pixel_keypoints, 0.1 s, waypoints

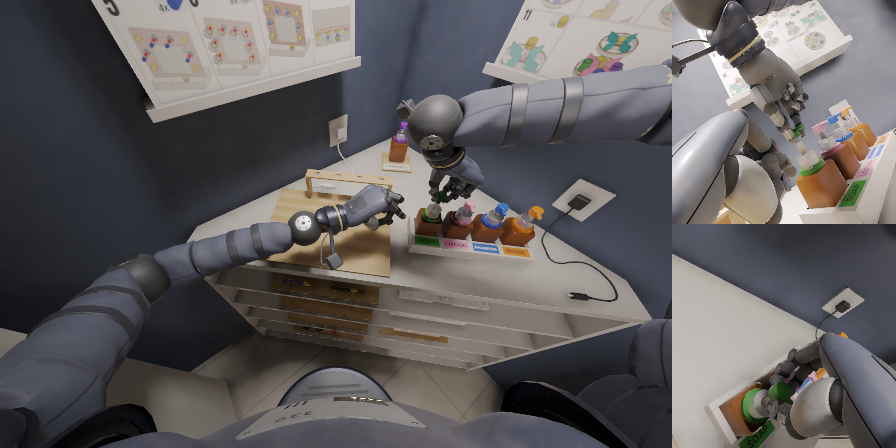R 236 -63 518, 0 62 78, 94 -26 21, 11, tips 17 34 123, 25 61 125, 5 59 124, -10 43 56, -22 42 51. L 149 -20 527, 81 18 56, -50 71 50, 0, tips 21 -44 80, 17 -47 124, 6 -44 74, -10 -41 66, -22 -39 60. Camera 1394, 0 -62 -78

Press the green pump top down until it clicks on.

R626388493599460497607456493t502524490i497487495m500489495r500500500l501499501 L525468500561490500566481500t500500501i500499500m500500500r500501501l500500500
